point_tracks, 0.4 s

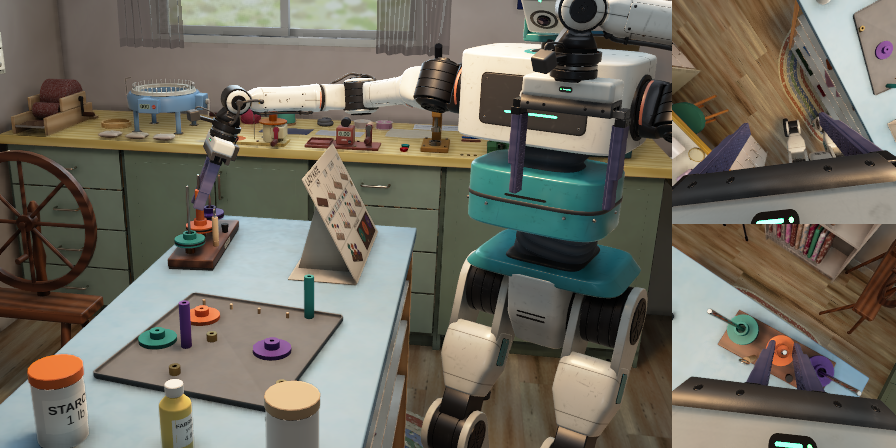R -327 -52 1861, -37 91 21, -27 -32 91, 32. L 327 -47 1138, -1 95 32, -81 -20 55, 128. Base. Camera 1419, 1 -95 -32
0: (214.6, 154.3, 1.836)
1: (198.8, 204.2, 1.837)
2: (196.3, 197.8, 1.884)
10: (568.6, 108.9, 1.100)
11: (512.3, 182.4, 1.179)
12: (611.0, 199.9, 1.097)
base: (0.000, 0.000, 0.000)

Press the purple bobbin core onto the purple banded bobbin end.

0: (213.9, 134.3, 1.820)
1: (197.9, 184.7, 1.821)
2: (195.4, 178.7, 1.868)
10: (568.5, 109.0, 1.100)
11: (512.3, 182.5, 1.179)
12: (611.0, 200.1, 1.097)
